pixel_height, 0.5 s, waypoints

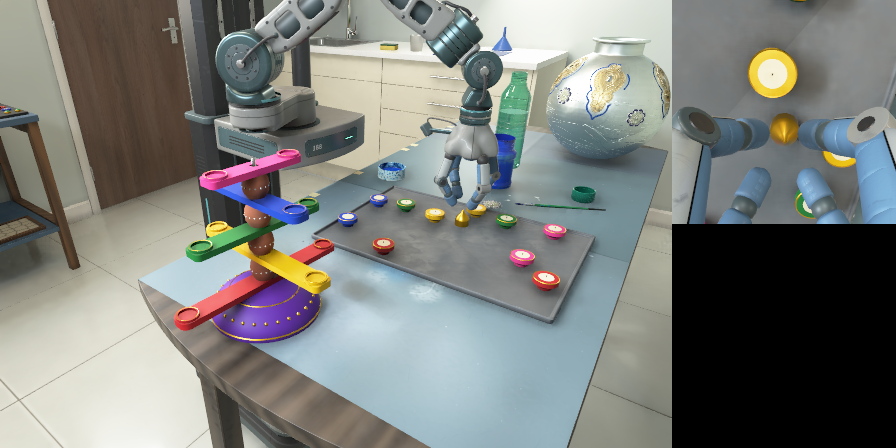R 271 387 901, 0 100 0, 96 0 28, 38, tips 0 -29 157, 28 0 157, 0 29 157, -28 0 158. Base. Camera 458, 0 45 89, 100 1 0

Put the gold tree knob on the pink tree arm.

R461215026500500500501t500500499i500500500m500500500r499500500
